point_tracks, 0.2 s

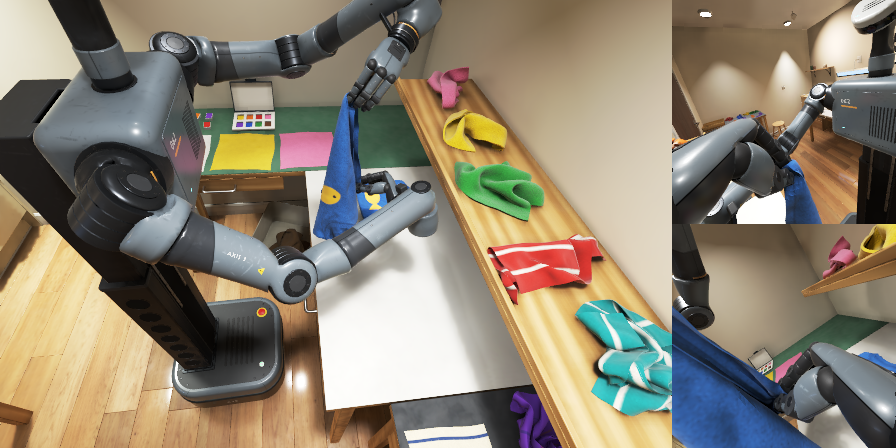R 60 -114 905, -91 -8 40, 33 -71 62, 0, tips 15 37 124, 24 50 125, 6 49 125, -13 47 121. L 39 -266 685, -56 63 53, 12 -57 81, 0, tips 16 -39 124, 24 -51 125, 6 -50 126, -13 -48 121. Base. Camera 1721, 5 -64 -77
0: (399.1, 183.4, 0.857)
1: (355.3, 184.6, 0.899)
2: (357.4, 180.0, 0.911)
3: (0.015, 0.037, 0.124)
4: (0.024, 0.050, 0.125)
5: (0.006, 0.049, 0.125)
6: (-0.013, 0.047, 0.121)
10: (390.9, 44.5, 0.622)
11: (354.0, 95.8, 0.693)
12: (353.3, 98.3, 0.677)
13: (0.016, -0.039, 0.124)
14: (0.024, -0.051, 0.125)
15: (0.006, -0.050, 0.126)
16: (-0.013, -0.048, 0.121)
base: (0.000, 0.000, 0.000)

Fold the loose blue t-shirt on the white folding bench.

0: (401.1, 186.3, 0.842)
1: (357.6, 186.3, 0.892)
2: (360.1, 181.8, 0.904)
3: (0.023, 0.078, 0.102)
4: (0.022, 0.025, 0.112)
5: (0.006, 0.037, 0.118)
10: (389.0, 45.3, 0.621)
11: (352.3, 96.6, 0.693)
12: (351.6, 99.1, 0.677)
13: (0.023, -0.077, 0.103)
14: (0.022, -0.028, 0.113)
15: (0.006, -0.035, 0.117)
16: (-0.012, -0.048, 0.121)
